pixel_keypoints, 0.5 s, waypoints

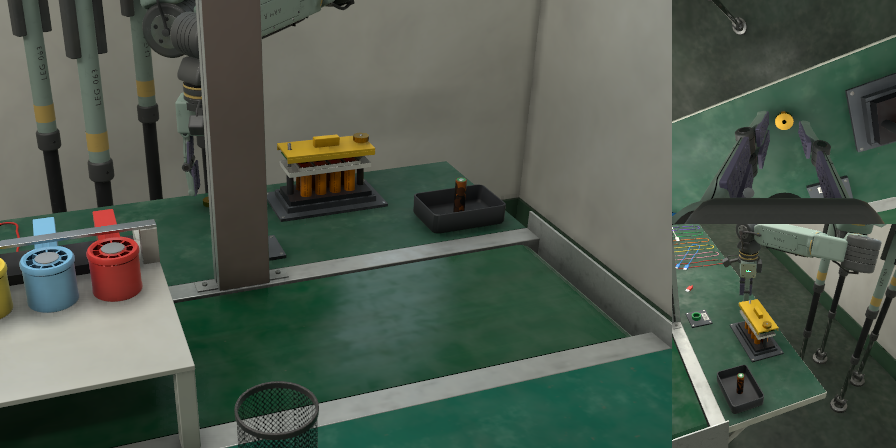R -213 -72 1449, -1 89 45, 100 2 -2, 38. Camera 633, 1 -89 -45

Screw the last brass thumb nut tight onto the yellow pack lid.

R370356508357455508391455508
